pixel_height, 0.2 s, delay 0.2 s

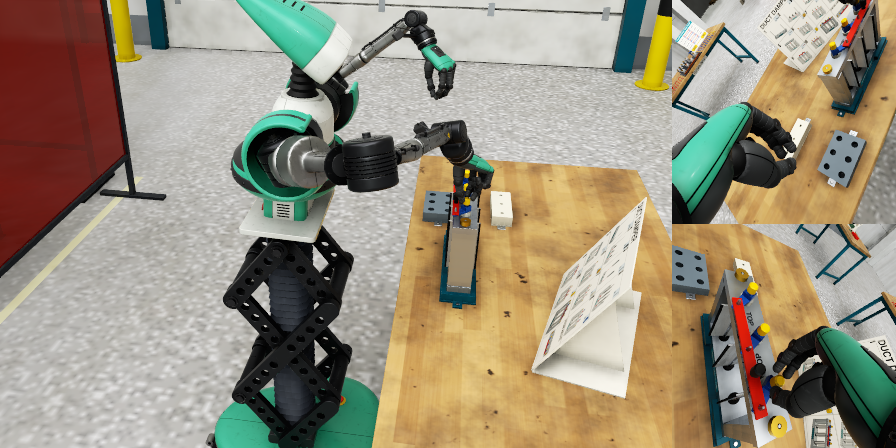R 315 756 1502, 0 100 1, 76 0 65, 16, tips 15 31 124, 24 62 125, 6 62 125, -10 40 64, -21 38 58. L 292 655 1963, -1 100 0, -71 -1 71, 4, tips 15 -38 124, 24 -56 125, 6 -57 125, -10 -41 66, -21 -39 59. Base. Camera 1012, 0 49 87, 100 0 0

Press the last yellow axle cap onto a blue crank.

R466191268500500500487t500506500i500491500m500493500r500500502l500501502 L435093357500500500501i500500500r500500500l500500500 B500500500
